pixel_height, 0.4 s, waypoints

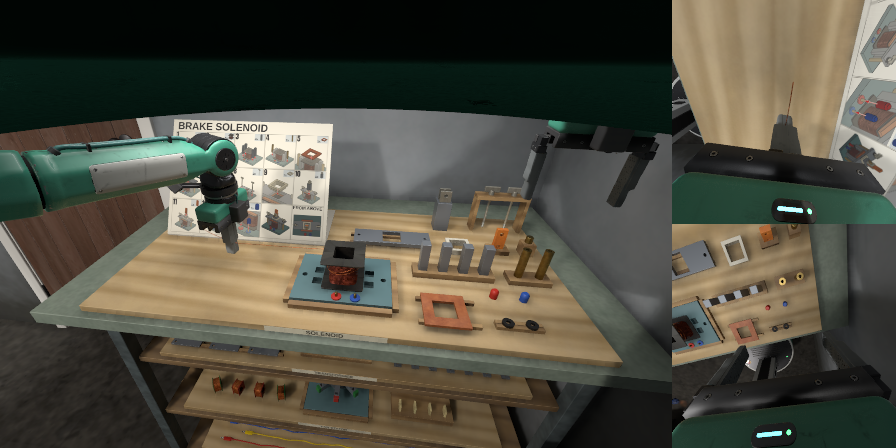R 356 194 422, 0 100 0, 98 0 -21, 110. L -228 384 556, 0 100 1, 30 -1 95, 0. Base. Camera 448, 0 50 86, 100 0 0

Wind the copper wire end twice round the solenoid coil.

R570193254500500500500 L230246064500500500500 B500500500
